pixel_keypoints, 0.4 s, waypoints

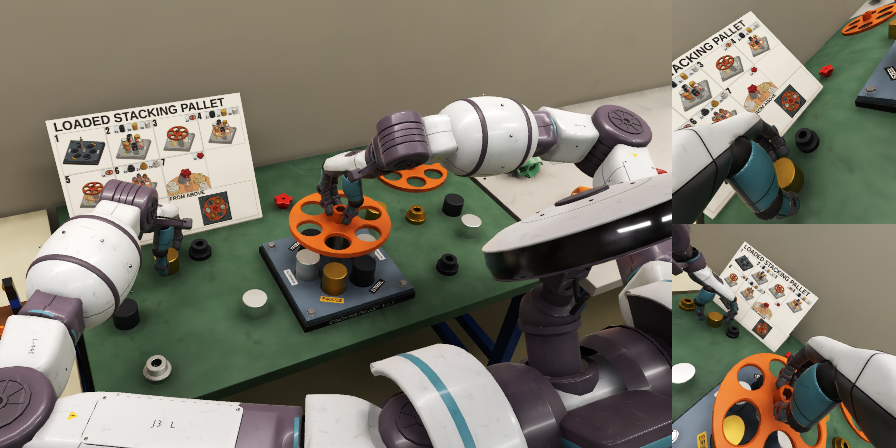R 9 -26 1210, -8 77 63, -60 -55 59, 21, tips 22 38 153, 34 79 154, 8 82 154. L -362 67 1279, -8 77 63, 2 63 -78, 62, tips 21 -17 153, 34 -99 154, 9 -99 154. Base. Camera 921, 8 -77 -63

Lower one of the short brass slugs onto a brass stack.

R509409503508488506500477499t502530489i498486496m500483492 L325479500328565498335524502t500500500i500500500m500500500 B500500500
